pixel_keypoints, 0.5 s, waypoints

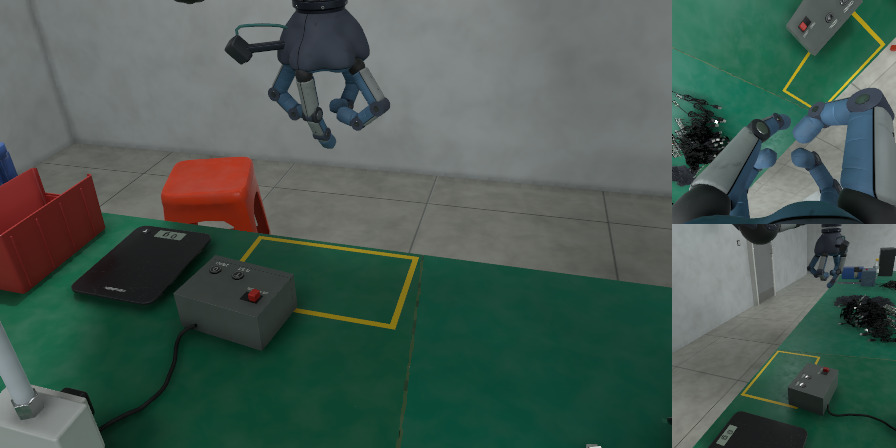R -9 -106 684, 5 85 52, 50 -47 73, 6, tips 0 0 146, 23 0 109, 0 23 108, -23 0 108. Base. Camera 592, -5 -85 -52

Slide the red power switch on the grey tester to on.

R394424622400551611414533613t500499500i500500500m500500500r500500500 B500500500
